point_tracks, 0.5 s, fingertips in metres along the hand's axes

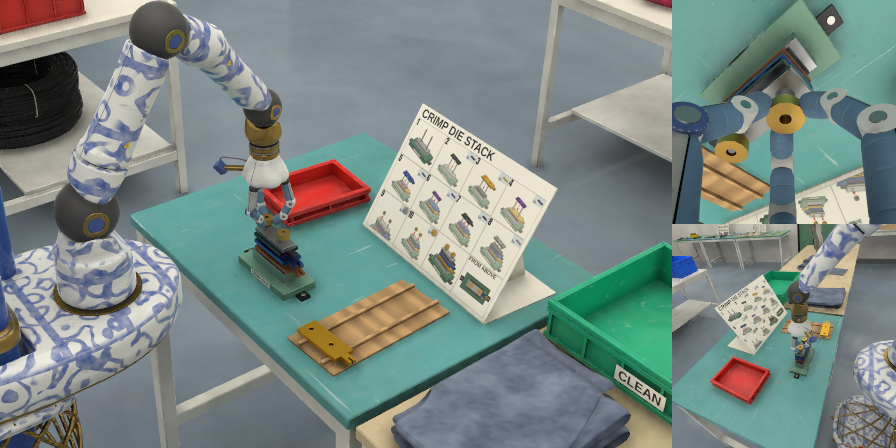R -140 -13 2122, 0 84 55, 56 -46 69, 21, tips 0 -18 145, 16 11 146, -16 7 145. Base. Camera 1279, 1 -84 -55
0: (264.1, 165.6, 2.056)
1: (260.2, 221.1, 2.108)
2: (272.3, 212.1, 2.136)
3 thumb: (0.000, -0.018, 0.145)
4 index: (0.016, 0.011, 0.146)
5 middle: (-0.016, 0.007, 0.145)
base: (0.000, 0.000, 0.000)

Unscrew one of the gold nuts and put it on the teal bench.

0: (263.3, 165.1, 2.057)
1: (268.3, 219.3, 2.113)
2: (262.2, 213.3, 2.132)
3 thumb: (0.000, -0.009, 0.141)
4 index: (0.006, -0.002, 0.139)
5 middle: (-0.001, 0.003, 0.138)
